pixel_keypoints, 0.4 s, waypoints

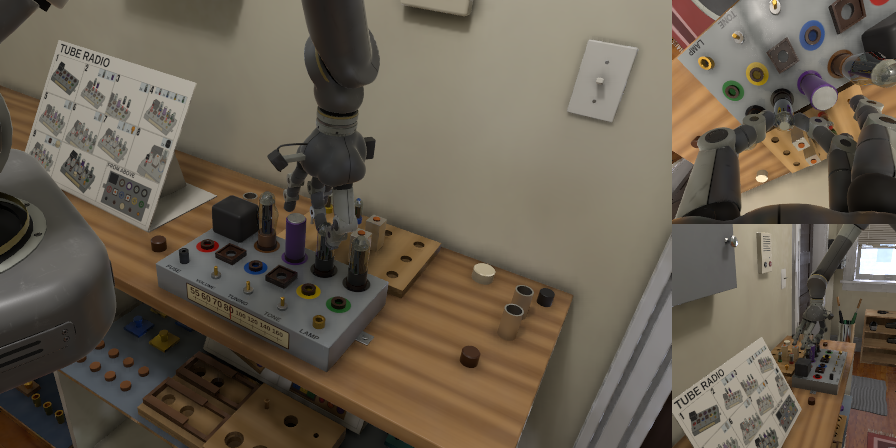R -14 7 901, -8 83 55, -40 -53 74, 22, tips 0 -24 175, 30 94 176, 0 22 177, -30 95 176. Base. Camera 610, 7 -85 -52

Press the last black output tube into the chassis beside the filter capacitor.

R495417507493521513486507501t500517493i500500500m500474489r500500500 B500500500
